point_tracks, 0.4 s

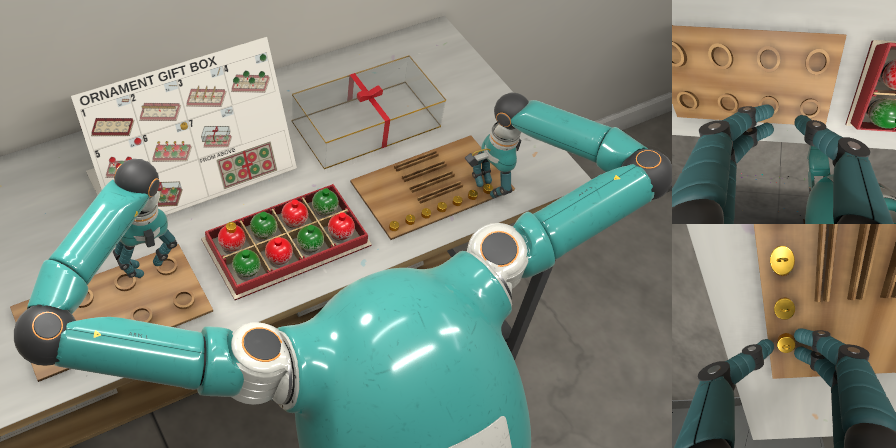R 337 -83 2018, -6 61 79, -47 -72 51, 22, tips 0 -20 145, 12 19 146, -12 19 147. L -352 73 1714, -9 62 78, 88 -32 35, 23, tips 0 21 145, 12 -19 146, -12 -19 147. Base. Camera 1543, 5 -62 -79
0: (499.8, 148.3, 1.922)
1: (494.0, 191.7, 2.007)
2: (483.4, 178.3, 2.028)
3: (0.000, -0.020, 0.145)
4: (0.012, 0.019, 0.146)
5: (-0.012, 0.019, 0.147)
10: (141.1, 222.1, 1.621)
11: (156.8, 258.5, 1.722)
12: (135.1, 266.1, 1.707)
13: (0.000, 0.021, 0.145)
14: (0.012, -0.019, 0.146)
15: (-0.012, -0.019, 0.147)
base: (0.000, 0.000, 0.000)

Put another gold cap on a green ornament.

0: (499.6, 149.3, 1.925)
1: (492.3, 190.7, 2.012)
2: (484.7, 181.1, 2.028)
3: (0.000, -0.016, 0.145)
4: (0.012, 0.012, 0.146)
5: (-0.012, 0.012, 0.146)
